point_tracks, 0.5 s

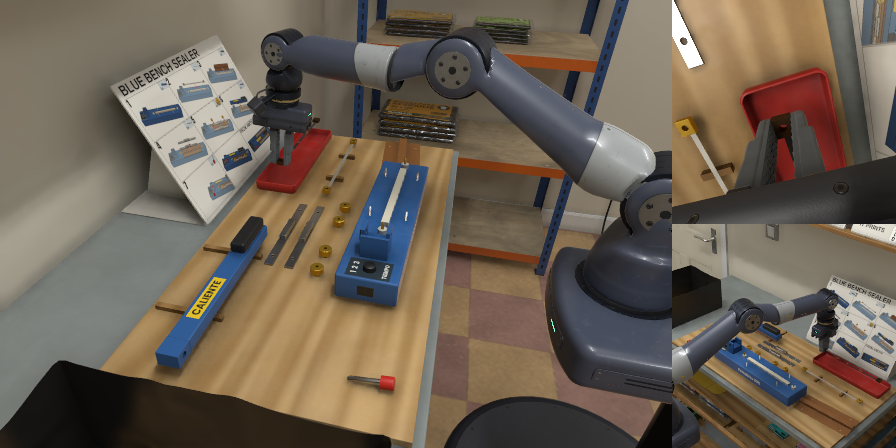R -115 -140 1072, -8 83 55, -97 -20 16, 15. Base. Camera 1408, 2 -84 -54
0: (282.0, 102.1, 1.006)
1: (288.3, 158.2, 1.069)
2: (272.6, 155.2, 1.075)
base: (0.000, 0.000, 0.000)

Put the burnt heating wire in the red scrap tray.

0: (283.1, 125.9, 1.034)
1: (288.1, 178.8, 1.098)
2: (276.2, 176.5, 1.103)
